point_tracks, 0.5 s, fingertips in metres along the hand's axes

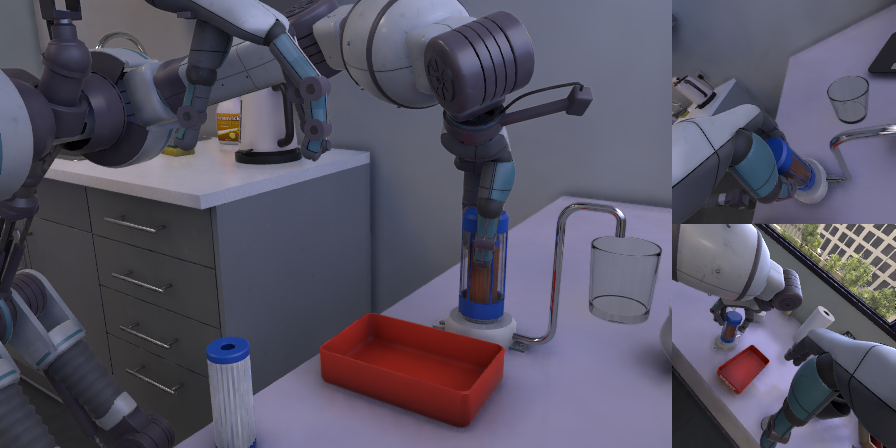R -86 -87 579, 3 96 28, 94 7 -33, 119, tips 21 -14 152, 30 130 154, 6 130 155. L 188 24 747, 3 96 27, -18 27 -94, 49, tips 19 -22 153, 31 -93 155, 6 -91 154. Camera 367, -2 -96 -28
0: (239.3, 5.0, 0.545)
1: (187.3, 133.2, 0.602)
2: (313.5, 136.3, 0.556)
3 thumb: (0.021, -0.014, 0.152)
4 index: (0.030, 0.130, 0.154)
5 middle: (0.006, 0.130, 0.155)
10: (487.3, 147.3, 0.714)
11: (484.8, 250.1, 0.714)
12: (481.9, 233.7, 0.780)
13 thumb: (0.019, -0.022, 0.153)
14 index: (0.031, -0.093, 0.155)
15 middle: (0.006, -0.091, 0.154)

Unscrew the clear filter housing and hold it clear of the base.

0: (239.9, 5.5, 0.546)
1: (187.9, 133.6, 0.602)
2: (314.1, 136.8, 0.556)
10: (487.3, 148.5, 0.714)
11: (485.2, 254.5, 0.703)
12: (481.3, 232.2, 0.790)
13 thumb: (0.021, -0.012, 0.153)
14 index: (0.030, -0.106, 0.154)
15 middle: (0.005, -0.105, 0.154)
